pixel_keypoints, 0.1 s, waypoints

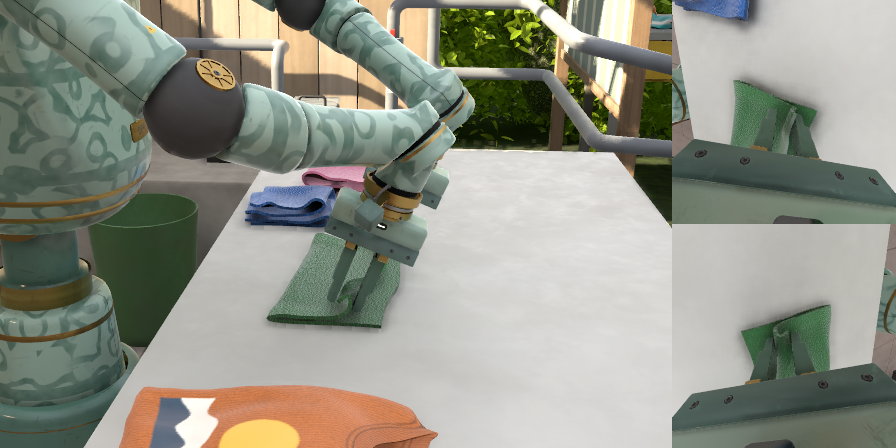R 13 86 1092, -36 87 34, -93 -37 -3, 22. L 62 14 1295, -38 86 34, 92 40 3, 22. Base. Camera 1269, 0 -94 -33

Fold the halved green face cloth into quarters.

R551470498538612498505596499 L576399499562520498535507499 B500500500
